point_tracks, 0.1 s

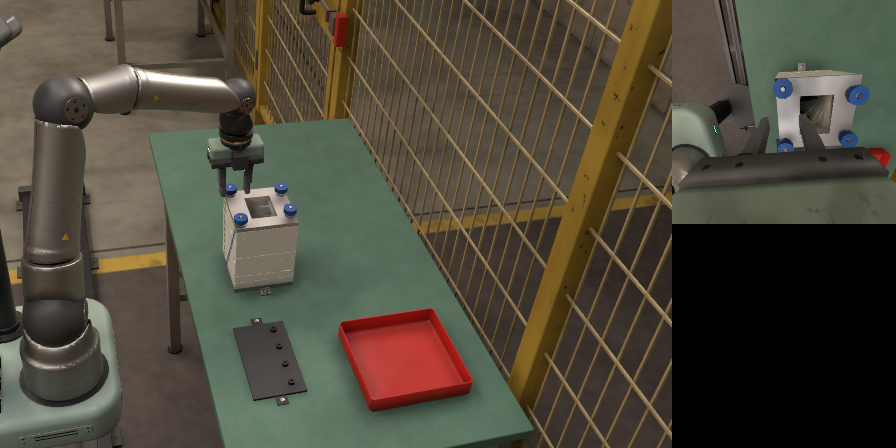R -218 -76 1783, -10 78 61, 94 -14 32, 42. Base. Camera 1281, 10 -79 -61
0: (234.9, 140.4, 1.710)
1: (219.5, 189.4, 1.773)
2: (247.7, 185.8, 1.793)
base: (0.000, 0.000, 0.000)

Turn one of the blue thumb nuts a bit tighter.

0: (237.0, 144.8, 1.697)
1: (223.0, 196.3, 1.755)
2: (248.0, 188.0, 1.787)
